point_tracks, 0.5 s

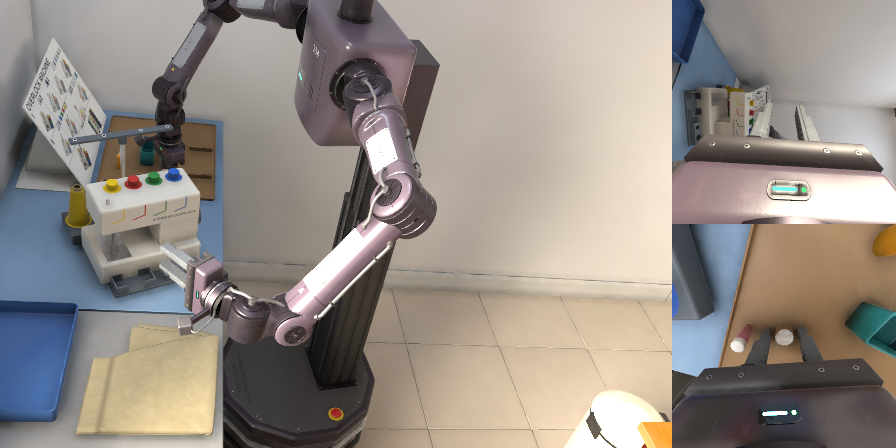R -501 -140 2103, -18 77 61, -59 -58 56, 40. L -312 63 1312, -77 -50 41, 18 -78 -60, 32. Base. Camera 1282, 18 -77 -61
0: (168.1, 141.9, 2.030)
1: (171.4, 181.3, 2.086)
2: (162.2, 170.4, 2.120)
10: (212.0, 291.7, 1.262)
11: (167.6, 246.4, 1.296)
12: (166.6, 267.5, 1.327)
base: (0.000, 0.000, 0.000)

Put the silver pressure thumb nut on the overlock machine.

0: (168.2, 141.7, 2.031)
1: (168.3, 177.5, 2.099)
2: (165.2, 173.8, 2.110)
10: (211.9, 291.7, 1.262)
11: (167.6, 246.4, 1.296)
12: (166.5, 267.5, 1.327)
